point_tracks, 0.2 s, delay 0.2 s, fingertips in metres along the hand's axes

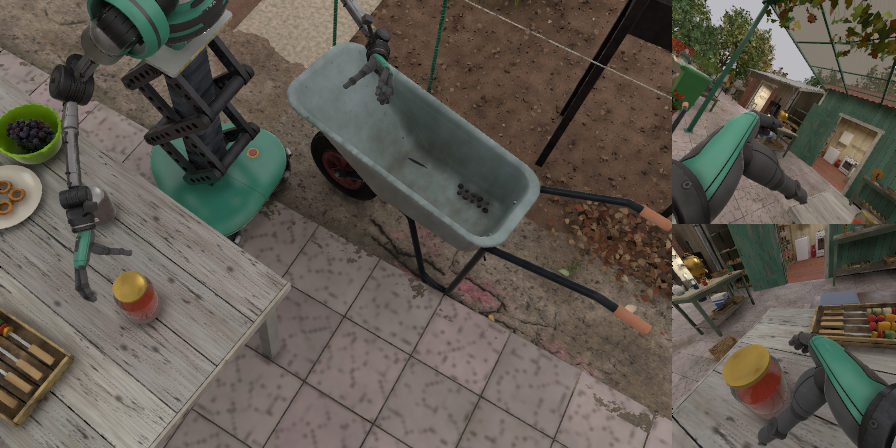R -577 137 1582, 63 64 44, -48 77 -42, 96, tips 15 -27 114, 21 119 116, 4 120 118, -12 120 113, -28 115 94. L 73 -362 1651, -61 73 -31, -72 -34 61, 96, tips 15 12 123, 21 -106 124, 4 -106 125, -13 -107 122, -28 -104 102. Camera 2331, 5 -46 -89
0: (73.5, 247.1, 1.529)
1: (125.6, 258.1, 1.607)
2: (97.1, 294.2, 1.557)
3 thumb: (0.015, -0.027, 0.114)
4 index: (0.021, 0.119, 0.116)
5 middle: (0.004, 0.120, 0.118)
6 ring: (-0.012, 0.120, 0.113)
7 little: (-0.028, 0.115, 0.094)
10: (388.1, 59.8, 1.688)
11: (346.4, 84.1, 1.686)
12: (378.4, 93.0, 1.616)
13 thumb: (0.015, 0.012, 0.123)
14 index: (0.021, -0.106, 0.124)
15 middle: (0.004, -0.106, 0.125)
16 ring: (-0.013, -0.107, 0.122)
17 little: (-0.028, -0.104, 0.102)

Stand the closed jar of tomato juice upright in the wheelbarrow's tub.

0: (90.9, 259.2, 1.545)
1: (141.6, 269.8, 1.622)
2: (113.9, 305.7, 1.573)
3 thumb: (0.015, -0.026, 0.115)
4 index: (0.021, 0.118, 0.116)
5 middle: (0.004, 0.120, 0.117)
6 ring: (-0.012, 0.121, 0.113)
7 little: (-0.028, 0.116, 0.093)
10: (388.1, 59.7, 1.689)
11: (346.4, 84.1, 1.686)
12: (378.4, 92.9, 1.616)
